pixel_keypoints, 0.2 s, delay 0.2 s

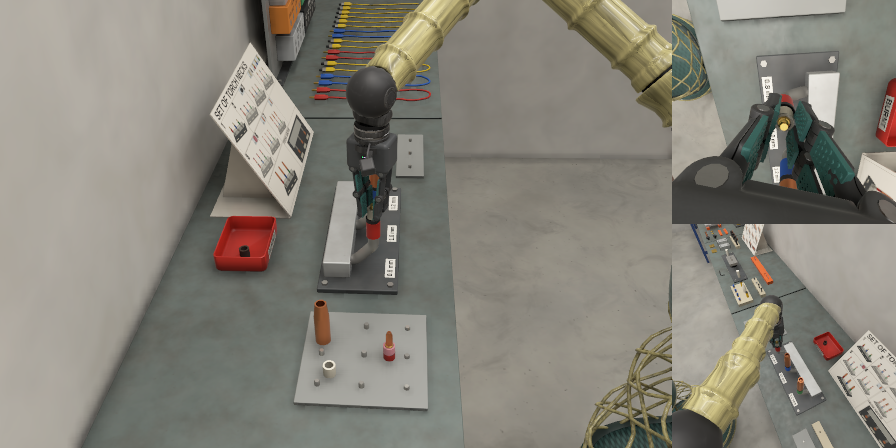R 70 -37 1281, 4 82 58, -90 -22 37, 18. Base. Camera 879, -5 -82 -58

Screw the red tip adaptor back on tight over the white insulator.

R535387501549474498522466503
